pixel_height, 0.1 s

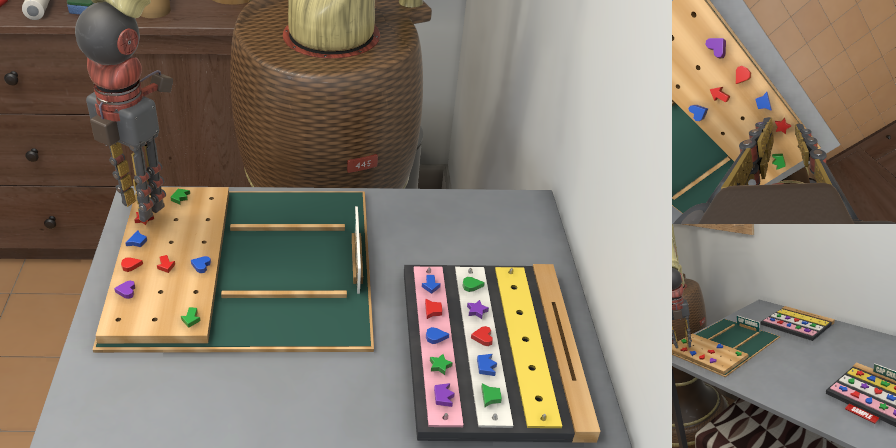R -297 806 1031, 1 100 0, -83 1 56, 36. Base. Camera 871, 0 64 77, 100 -1 0

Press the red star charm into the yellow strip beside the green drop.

R138197065500500500500 B500500500
